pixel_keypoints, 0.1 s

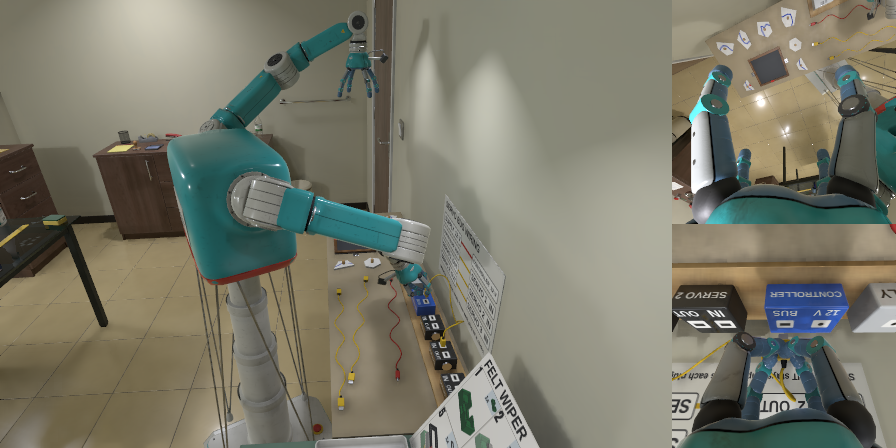R 275 216 1268, 56 73 38, 57 -68 46, 11, tips 0 -7 117, 1 0 114, 0 17 122, -17 0 123. L 79 -456 1370, 4 89 45, 44 39 -81, 126, tips 0 73 123, 73 0 123, 0 -73 123, -73 0 123. Base. Camera 868, -4 -89 -45

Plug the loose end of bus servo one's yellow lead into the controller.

R566561500583603502586596498t500514490i485500486m500465471r536500471 L521246500 B500500500
